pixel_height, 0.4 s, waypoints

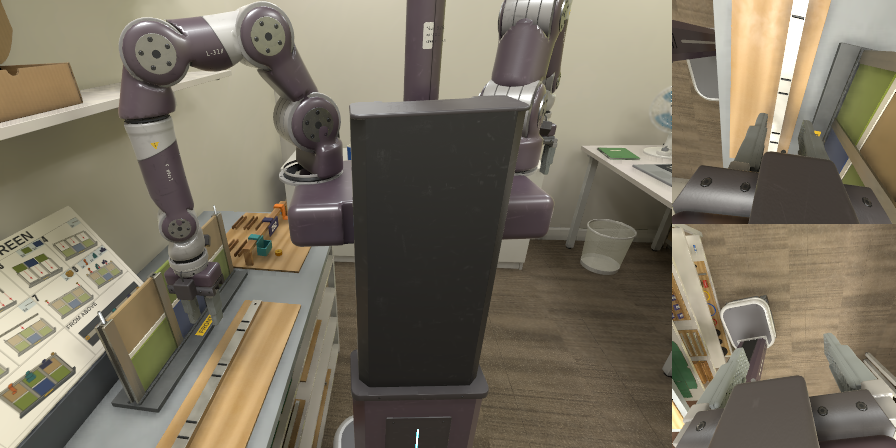R 485 350 925, 0 100 0, 100 0 -2, 94. L -298 508 581, 0 100 0, -99 0 16, 40. Base. Camera 683, -2 47 88, 100 5 0

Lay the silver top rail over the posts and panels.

R523169333500500500500 L215347081500500501500
